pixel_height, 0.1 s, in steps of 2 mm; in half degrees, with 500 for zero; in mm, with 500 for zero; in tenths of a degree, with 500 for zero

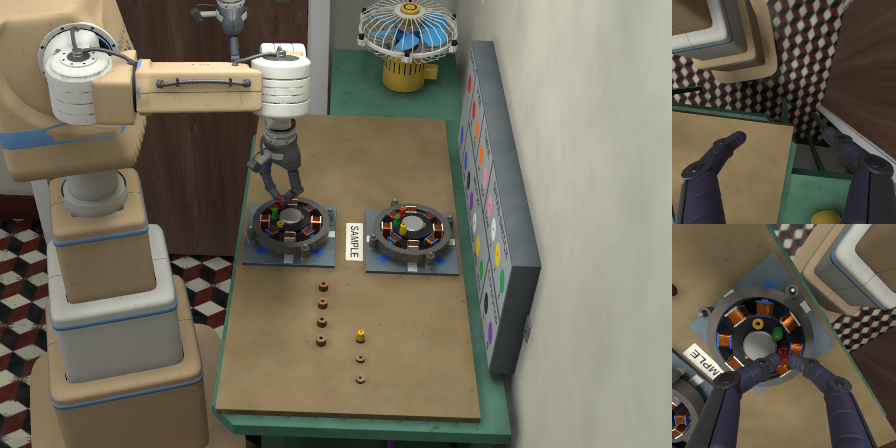R -75 1132 1358, -1 100 2, -77 -2 64, 6, tips 0 -11 146, 0 11 146. L -196 1064 1734, 0 100 0, -15 0 99, 89, tips 0 53 146, 0 -52 147. Base. Camera 2049, 2 66 75, 100 -3 0

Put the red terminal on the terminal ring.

R280199456506499501494t500508497i500488495 L233063493500500500499t500501500i500500500 B500500500
